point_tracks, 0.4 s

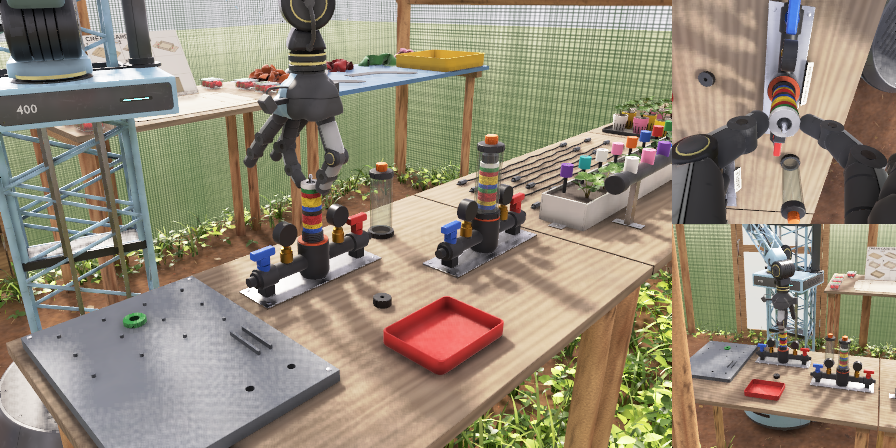R -42 -78 979, 1 93 37, -72 -25 64, 30, tips 0 -28 176, 30 125 156, 0 26 178, -30 124 157. Camera 459, -2 -93 -37
0: (307.9, 105.5, 0.934)
1: (320.6, 179.8, 0.963)
2: (299.8, 173.9, 0.995)
3: (0.000, -0.028, 0.176)
4: (0.030, 0.125, 0.156)
5: (0.000, 0.026, 0.178)
6: (-0.030, 0.124, 0.157)

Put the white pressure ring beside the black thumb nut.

0: (307.8, 105.2, 0.933)
1: (316.7, 178.6, 0.968)
2: (303.2, 174.7, 0.989)
3: (0.000, -0.019, 0.173)
4: (0.030, 0.117, 0.163)
5: (0.000, 0.014, 0.174)
6: (-0.030, 0.116, 0.165)
